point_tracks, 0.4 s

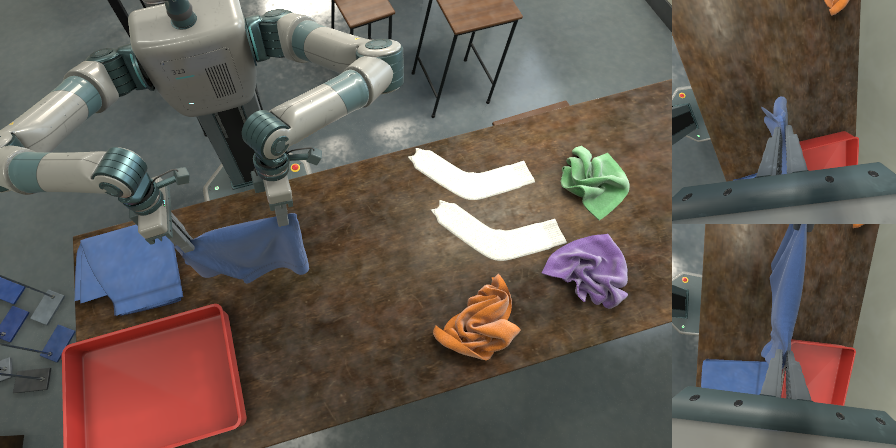R -337 45 981, 17 52 84, 26 80 -55, 7. L -124 -14 997, 0 57 82, 26 79 -55, 7. Base. Camera 1238, -4 -40 -91
0: (159.3, 214.1, 0.880)
1: (185.6, 237.9, 0.988)
2: (186.5, 247.8, 0.973)
10: (275.1, 183.4, 0.898)
11: (282.3, 221.7, 0.989)
12: (280.0, 212.3, 1.004)
base: (0.000, 0.000, 0.000)

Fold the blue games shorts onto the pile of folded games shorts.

0: (158.9, 213.7, 0.880)
1: (185.4, 238.2, 0.987)
2: (186.1, 247.0, 0.973)
10: (275.0, 183.0, 0.898)
11: (282.3, 221.1, 0.990)
12: (280.1, 212.4, 1.004)
base: (-0.019, -0.045, 0.001)
